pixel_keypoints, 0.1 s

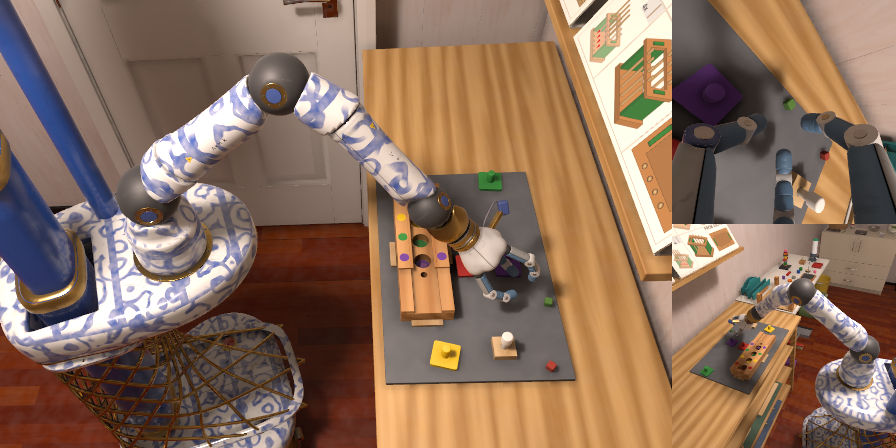R 342 105 1183, 73 53 43, 13 52 -85, 40, tips 0 -28 146, 24 14 146, -24 14 146. Base. Camera 1093, -6 -61 -79

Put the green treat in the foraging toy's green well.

R655544506691580499701606503t500500500i500500500m500500500 B500500500
